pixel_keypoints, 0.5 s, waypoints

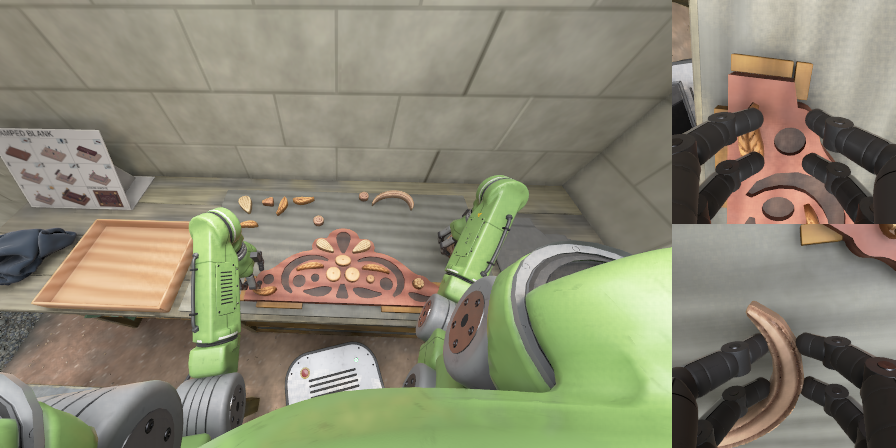R 366 77 706, 0 56 83, -99 -10 6, 17, tips 18 -17 145, 18 16 145, -18 19 146, -18 -18 146. L -244 152 664, 0 56 83, -6 -83 56, 29, tips 19 22 146, 18 -23 146, -18 -23 147, -18 22 147. Base. Camera 724, 0 -56 -83

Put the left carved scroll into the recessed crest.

R633504500617535501610534499t500508497i500489496m500485495r500515495 L403549503419565498416584506t500500500i500500501m500499500r500500500 B517538463
